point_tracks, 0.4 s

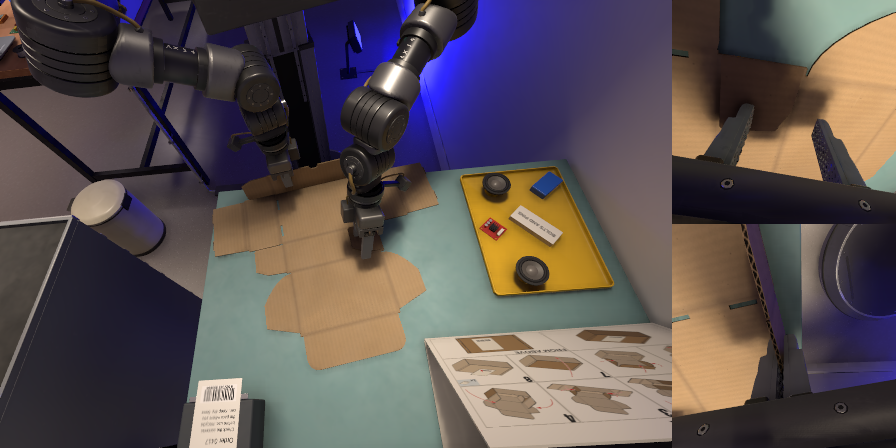R -117 -106 794, 10 51 86, -22 -83 52, 3. L 57 39 709, 1 72 69, 19 68 -71, 57. Base. Camera 1522, -9 -49 -87
0: (273.9, 144.1, 0.691)
1: (287.4, 182.9, 0.788)
2: (286.0, 175.8, 0.800)
10: (363.9, 197.9, 0.626)
11: (365.7, 254.0, 0.682)
12: (356.8, 228.5, 0.737)
base: (0.000, 0.000, 0.000)

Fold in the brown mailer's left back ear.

0: (274.5, 144.6, 0.692)
1: (287.6, 182.8, 0.790)
2: (286.4, 176.6, 0.800)
10: (362.2, 157.9, 0.590)
11: (364.9, 219.8, 0.648)
12: (355.2, 195.0, 0.702)
